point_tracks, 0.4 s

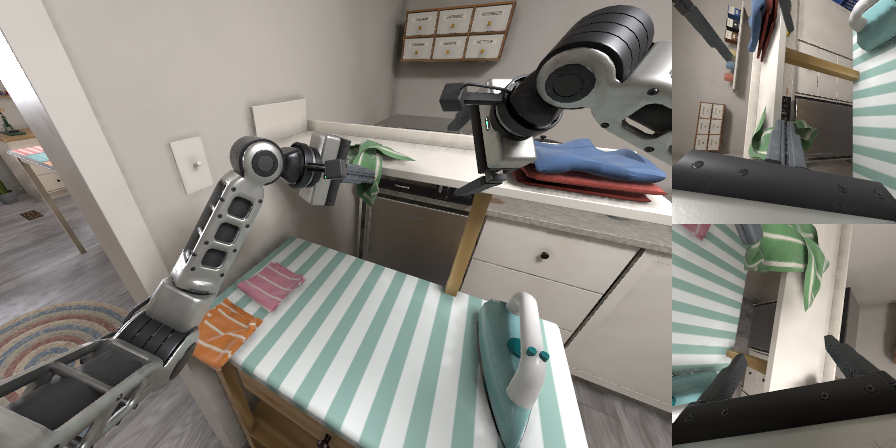R 212 -114 429, -6 15 99, -4 -99 15, 108. L 57 -91 474, 80 -1 59, -25 90 36, 2. Base. Head 12 32. Camera 1379, 0 -85 -52
0: (512.3, 116.7, 0.311)
1: (463.6, 192.8, 0.420)
2: (454.9, 121.9, 0.439)
10: (310.5, 166.9, 0.402)
11: (363.7, 180.1, 0.477)
12: (367.1, 168.9, 0.470)
base: (0.000, 0.000, 0.000)
head: (0.202, 0.551)

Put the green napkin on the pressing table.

0: (471.2, 128.5, 0.357)
1: (441.0, 198.7, 0.459)
2: (435.0, 136.4, 0.489)
10: (310.5, 166.8, 0.402)
11: (363.6, 180.6, 0.478)
12: (367.3, 168.4, 0.469)
base: (0.000, 0.000, 0.001)
head: (0.202, 0.553)
